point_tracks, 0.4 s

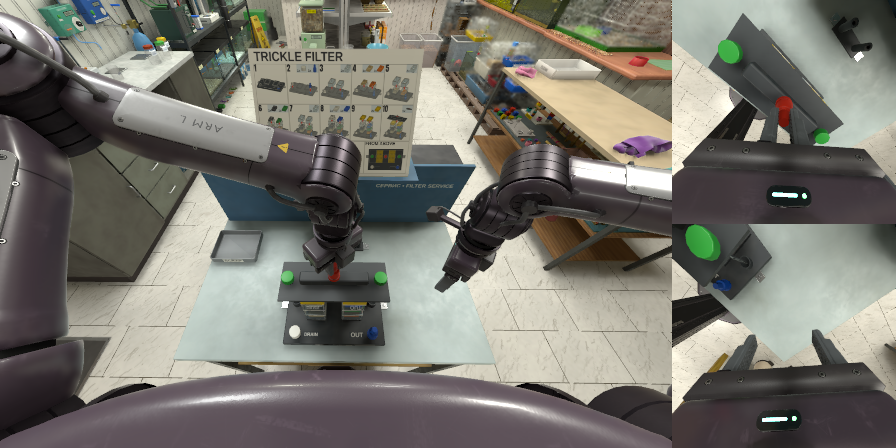R 260 112 522, 0 61 79, 58 -64 50, 80. L -5 96 505, 0 61 79, 77 -50 39, 15. Base. Head 0 52. Camera 725, 0 -61 -79
0: (471.7, 243.1, 0.427)
1: (439.2, 287.7, 0.497)
2: (453.5, 255.6, 0.547)
10: (332.4, 235.7, 0.410)
11: (338.6, 261.3, 0.512)
12: (326.7, 270.1, 0.499)
base: (0.000, 0.000, 0.000)
head: (0.000, 0.909)

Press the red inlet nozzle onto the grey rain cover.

0: (471.7, 242.8, 0.427)
1: (439.2, 287.5, 0.497)
2: (453.5, 255.4, 0.547)
10: (331.9, 240.4, 0.423)
11: (335.8, 266.6, 0.521)
12: (328.9, 271.7, 0.513)
head: (-0.002, 0.909)
